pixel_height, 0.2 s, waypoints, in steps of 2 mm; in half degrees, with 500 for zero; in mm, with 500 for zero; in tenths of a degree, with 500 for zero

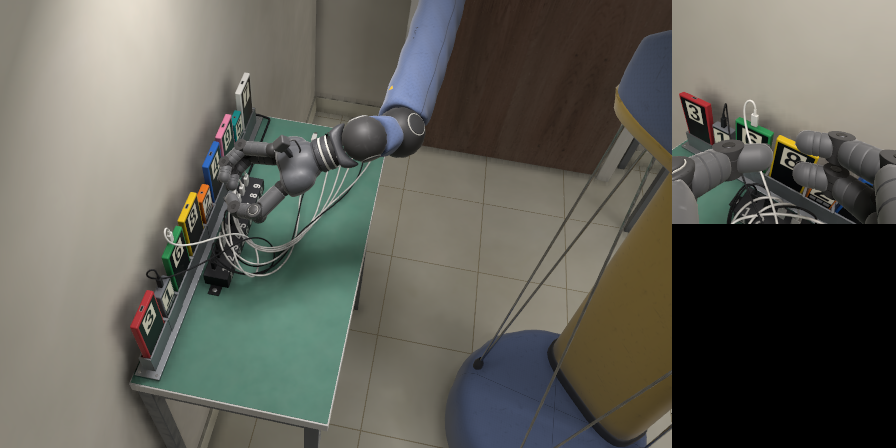R -160 863 727, -91 39 -14, -20 -11 97, 18, tips 0 -21 158, 15 19 160, -15 19 160. Base. Camera 1889, 3 79 61, 100 -4 0

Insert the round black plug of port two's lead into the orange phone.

R234175515506490492501i500501500m500500500 B500500500
